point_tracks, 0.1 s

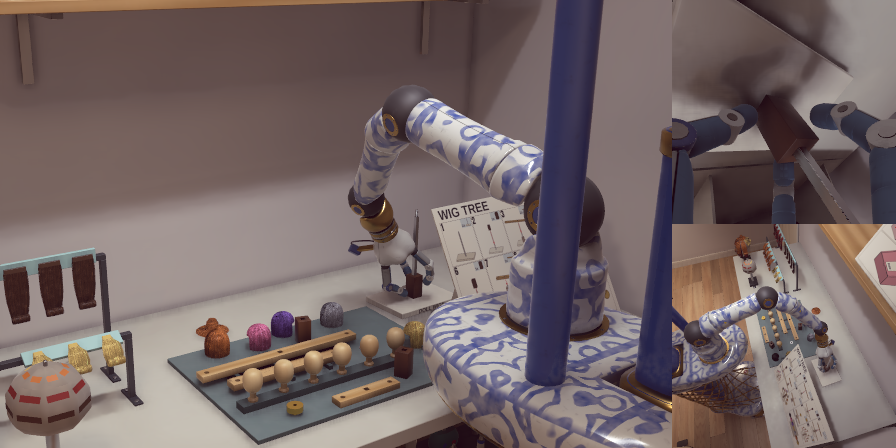R 166 124 1912, 42 70 58, 66 -67 34, 46, tips 0 -31 146, 27 15 147, -27 15 147. Base. Camera 747, 1 -95 -30
0: (390.3, 241.9, 1.843)
1: (401.7, 290.6, 1.901)
2: (420.8, 269.3, 1.924)
3: (0.000, -0.031, 0.146)
4: (0.027, 0.015, 0.147)
5: (-0.027, 0.015, 0.147)
base: (0.000, 0.000, 0.000)

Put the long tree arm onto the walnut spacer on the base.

0: (387.0, 240.2, 1.835)
1: (398.6, 289.1, 1.894)
2: (417.8, 267.8, 1.916)
3: (0.000, -0.031, 0.147)
4: (0.027, 0.016, 0.147)
